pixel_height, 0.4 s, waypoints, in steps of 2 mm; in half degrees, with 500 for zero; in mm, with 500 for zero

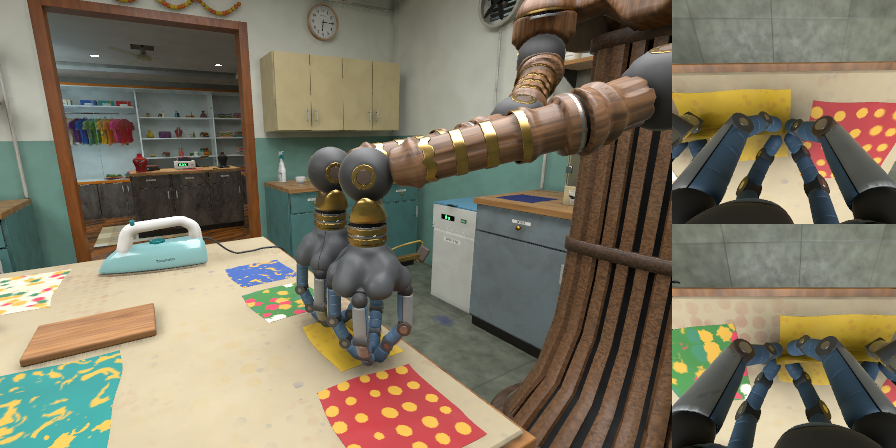R -17 332 647, -2 100 3, -29 2 -96, 15, tips 0 -17 179, 21 -1 178, -1 17 178, -21 0 179. L 48 332 522, 2 100 -3, 95 -2 -30, 14, tips 0 16 179, 20 1 178, -1 -18 178, -14 1 179. Camera 1211, 0 23 97, 100 2 0

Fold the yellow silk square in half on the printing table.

R330314439499500499486t500508500i495501501m501493500r509500499 L368348439502500501486t500491499i493498501m500507501r510499502
